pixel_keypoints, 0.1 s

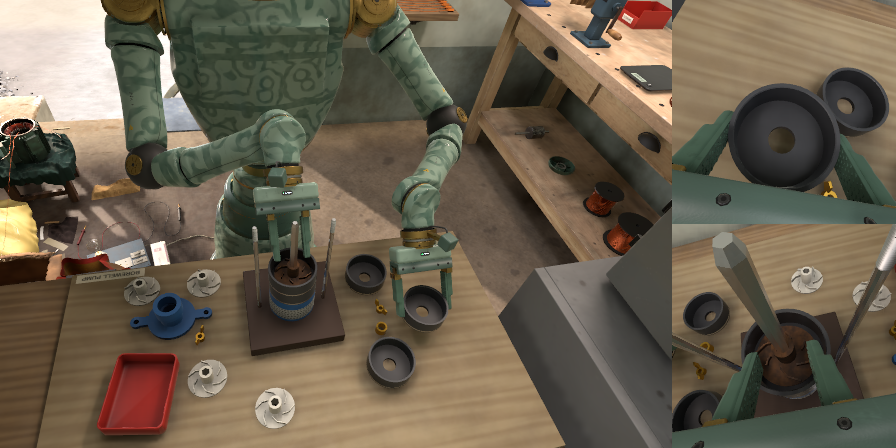R -80 51 762, 9 99 8, -97 11 -22, 42. L 172 161 829, 9 99 7, -97 10 -22, 87. Base. Camera 782, 10 -66 -74

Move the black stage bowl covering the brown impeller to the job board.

R449454501473550501439557501 L578546527560639528605628525 B500500500
